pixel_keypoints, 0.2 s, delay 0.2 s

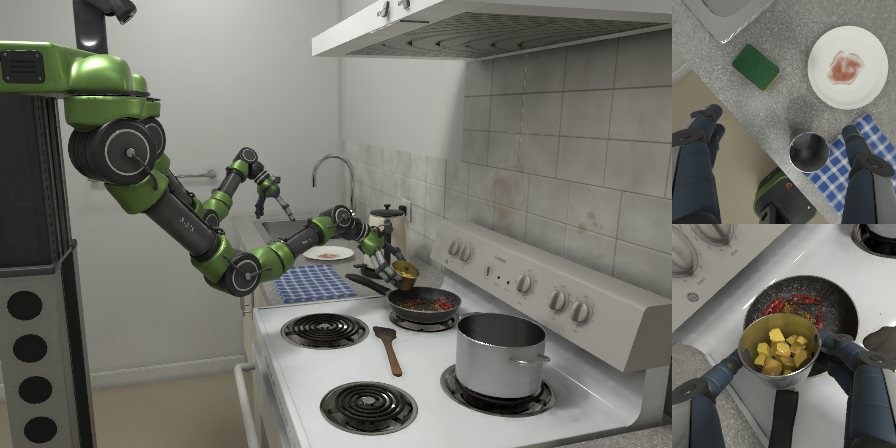R 178 134 1464, 67 74 -6, -44 32 -84, 69, tips 0 -47 145, 12 41 146, -12 38 147. L -226 -31 1976, 17 85 50, 87 10 -48, 126, tips 0 75 145, 12 -74 147, -12 -74 147. Camera 1467, 0 -98 -21

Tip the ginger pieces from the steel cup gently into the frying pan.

R547522488571569499560588512t500524497i500480497m500480497 L431444500455489500423484500
